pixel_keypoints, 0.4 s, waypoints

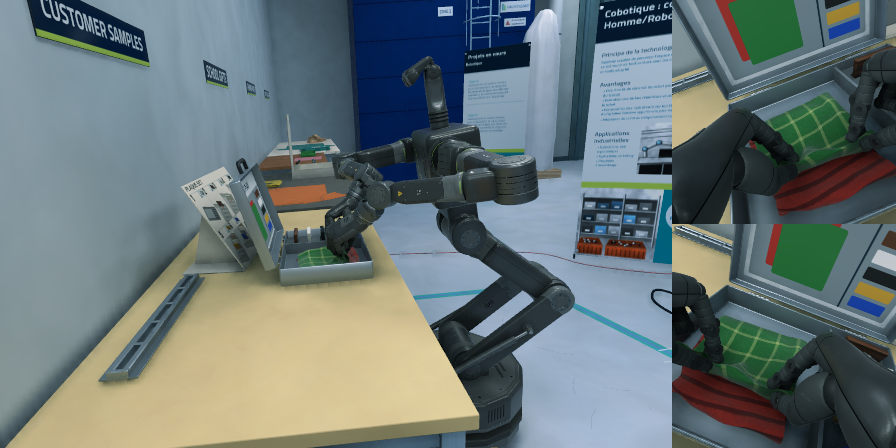R 11 51 1285, 6 99 -12, -100 5 -5, 0, tips 14 35 124, 26 47 125, 8 51 125, -11 43 56, -22 42 51. L 17 77 1187, 1 79 61, 100 -6 5, 0, tips 16 -39 124, 25 -50 126, 8 -51 124, -10 -43 56, -22 -42 51. Base. Camera 1245, -7 -96 -26

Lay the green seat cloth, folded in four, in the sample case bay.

R505472504512529504505531504t501502499i498508501m499508500r501498505l500499503 L511496505514546504507547505t500500498i499493500m499492500r500501504l501502506 B500500500
